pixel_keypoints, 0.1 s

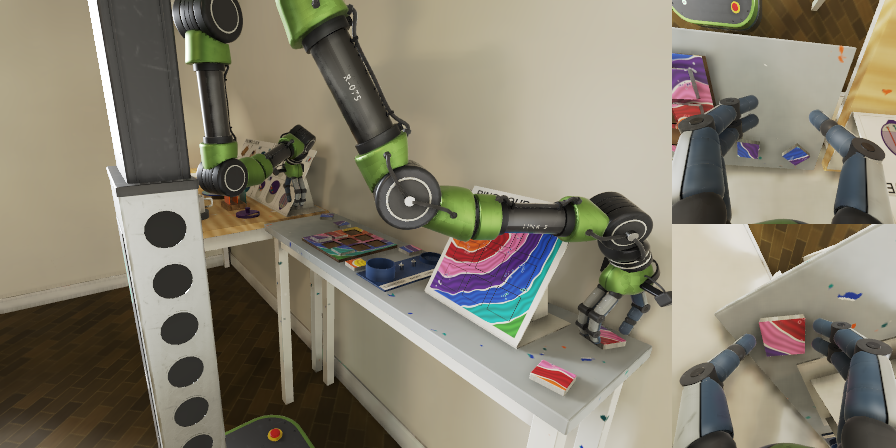R 515 200 679, -3 94 35, -97 5 -22, 63, tips 0 -41 145, 12 39 147, -12 39 147. L -155 -88 1323, 0 96 29, -55 -25 80, 56, tips 0 37 145, 12 -36 146, -12 -36 146. Base. Camera 420, 0 -95 -30

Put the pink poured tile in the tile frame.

R787580506786659507749666505t500500501i500500500m500500500 L456415500454460497461466503t500500500i500500500m500500500 B500500500
